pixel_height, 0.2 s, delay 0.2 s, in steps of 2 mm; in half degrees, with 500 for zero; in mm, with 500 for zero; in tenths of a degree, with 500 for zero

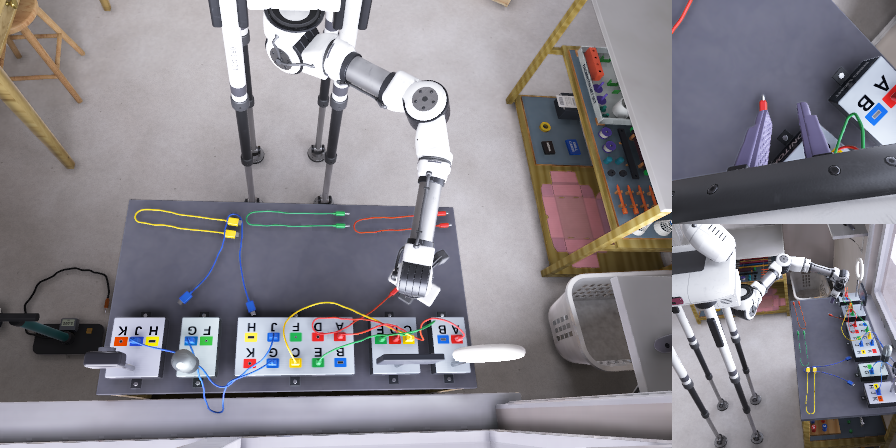R 306 1082 294, 26 95 17, 81 -12 -57, 29. Base. Camera 1980, 9 92 39, 99 -10 0

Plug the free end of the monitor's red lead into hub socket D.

R397286422537519484500 B500500500
